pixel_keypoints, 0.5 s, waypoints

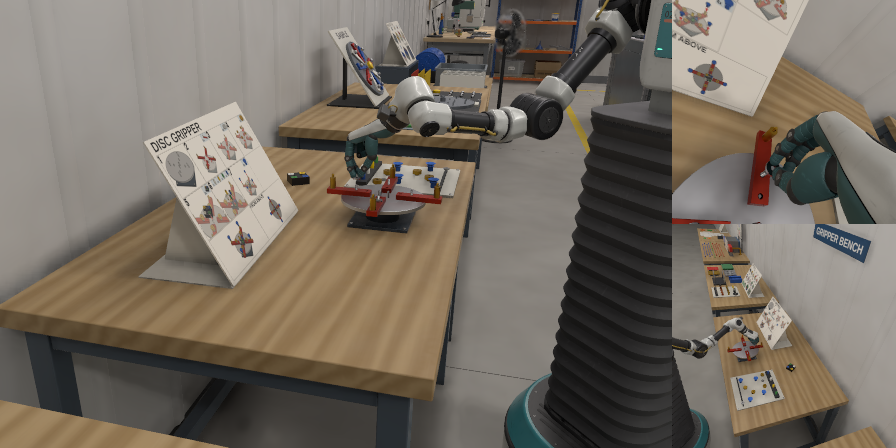R 55 -122 1402, -11 92 37, -84 -28 46, 0, tips 15 42 122, 25 56 125, 6 50 123, -10 43 56, -22 41 51. Base. Camera 1327, 1 -93 -36

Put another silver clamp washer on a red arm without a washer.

R528353503526428503518425502t502512495i498491497m500497499r500500500l500500500 B500500500
